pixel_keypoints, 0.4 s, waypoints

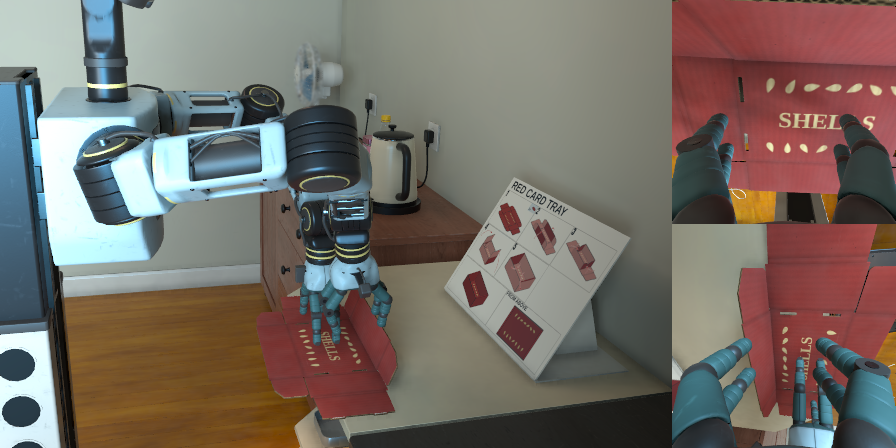R 37 169 1279, 6 87 49, -97 16 -17, 66, tips 19 -41 131, 19 41 131, -19 41 131, -19 -41 131. L -34 195 1414, -3 94 33, 24 33 -91, 112, tips 19 66 131, 19 -66 131, -19 -66 131, -19 66 131. Base. Camera 658, 3 -95 -31

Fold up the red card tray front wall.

R470577492507647493458668495t500500500i500500500m500500500r500500500 L498566503503673503489627503t500500500i500500500m500500500r500500500 B500500500
